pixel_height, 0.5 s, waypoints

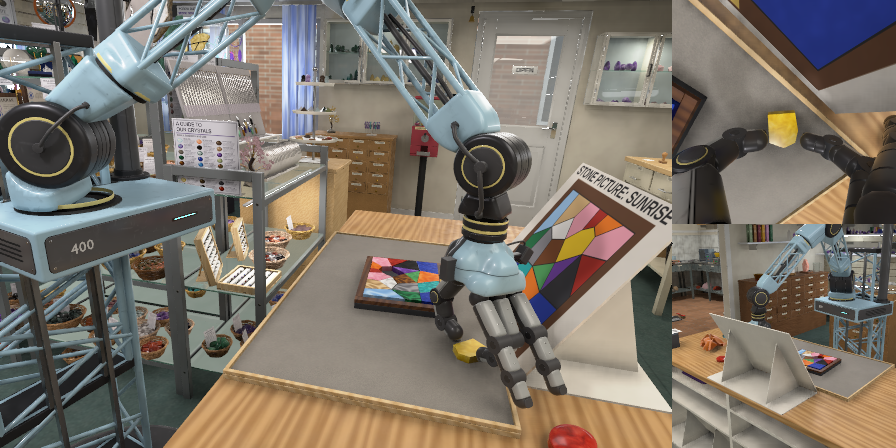R 213 358 541, 1 100 -3, 41 -3 -91, 39, tips 0 -32 158, 30 125 157, 0 30 160, -30 125 156. Camera 383, 1 30 95, 100 -4 0

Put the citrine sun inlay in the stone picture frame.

R468349021500500500491t500502500i500496504m500493499r500495504
